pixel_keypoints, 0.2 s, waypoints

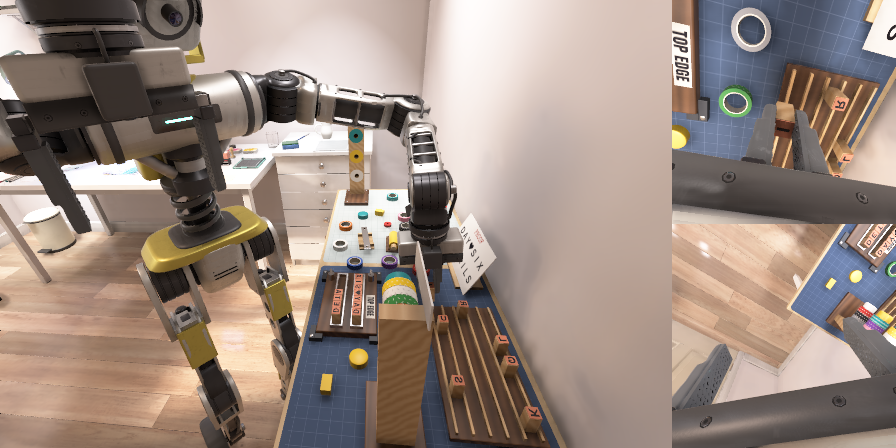R -174 -27 294, 5 86 51, 78 -36 52, 110. L 186 124 614, 15 86 49, 98 -7 -17, 17. Base. Camera 526, -5 -86 -51

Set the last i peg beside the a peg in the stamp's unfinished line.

L562510533568582535558582530 B500500500
